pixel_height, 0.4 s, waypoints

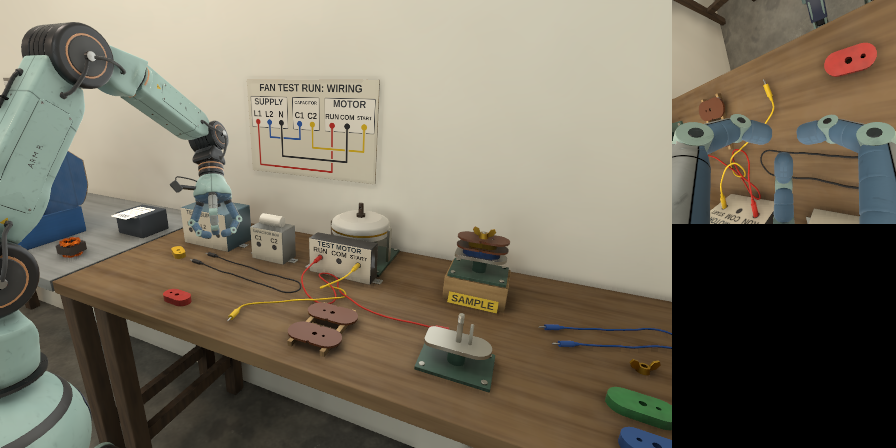R -281 342 857, 15 84 -52, -23 54 81, 26, tips 0 -21 133, 18 11 133, -18 10 133. Base. Camera 489, 0 34 94, 100 -1 0

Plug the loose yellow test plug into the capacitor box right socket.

R236269089500557500500t500501499i501500500m501500500 B500500500
